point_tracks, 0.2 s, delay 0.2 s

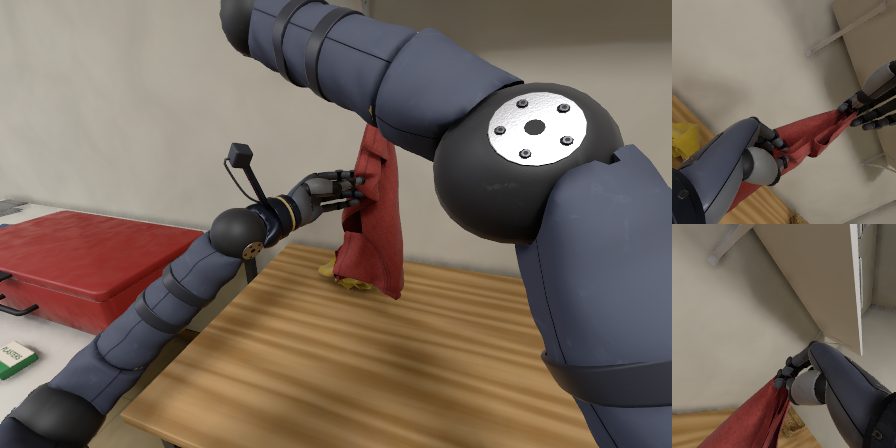R 67 -217 459, 54 51 67, 60 -79 12, 0, tips 13 59 116, 22 45 121, 4 63 128, -13 50 122, -27 53 109. L 42 -76 472, 98 -18 6, 13 41 -90, 0, tips 13 -51 119, 20 -60 125, 3 -58 124, -13 -55 122, -28 -57 110. Base. Head -3 24. Camera 537, 0 -91 -41
0: (336.4, 24.6, 0.379)
1: (370.9, 99.7, 0.458)
2: (377.7, 91.0, 0.461)
3: (0.013, 0.059, 0.116)
4: (0.022, 0.045, 0.121)
5: (0.004, 0.063, 0.128)
6: (-0.013, 0.050, 0.122)
7: (-0.027, 0.053, 0.109)
10: (290.9, 191.0, 0.464)
11: (360.4, 180.7, 0.463)
12: (358.0, 177.7, 0.481)
13: (0.013, -0.051, 0.119)
14: (0.020, -0.060, 0.125)
15: (0.003, -0.058, 0.124)
16: (-0.013, -0.055, 0.122)
17: (-0.028, -0.057, 0.110)
base: (0.000, 0.000, 0.000)
head: (-0.052, 0.420)

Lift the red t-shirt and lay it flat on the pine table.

0: (336.4, 24.4, 0.379)
1: (370.9, 99.5, 0.458)
2: (377.7, 90.9, 0.460)
3: (0.019, 0.075, 0.105)
4: (0.019, 0.035, 0.116)
5: (0.005, 0.045, 0.120)
10: (290.9, 191.0, 0.464)
11: (360.4, 180.7, 0.463)
12: (357.9, 177.7, 0.481)
13: (0.020, -0.075, 0.104)
14: (0.020, -0.037, 0.115)
15: (0.004, -0.049, 0.120)
16: (-0.013, -0.054, 0.122)
17: (-0.028, -0.056, 0.110)
base: (0.000, 0.000, 0.001)
head: (-0.052, 0.422)
